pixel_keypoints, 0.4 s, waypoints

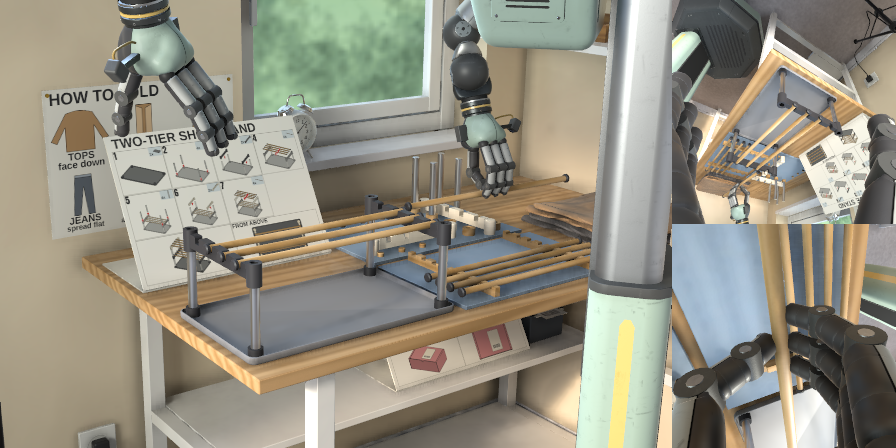R 305 -70 2010, 19 98 1, 51 -8 -86, 6, tips 0 -14 144, 23 9 147, 0 9 146, -23 9 146. L -210 -119 1295, 11 86 50, -90 -13 41, 126, tips 0 76 145, 23 -74 147, 0 -74 147, -23 -74 147. Base. Camera 666, 1 -96 -29

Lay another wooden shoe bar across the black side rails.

R626293485634386486639384488t500530483i500483492m500484492r500484492 L316226500 B500500500
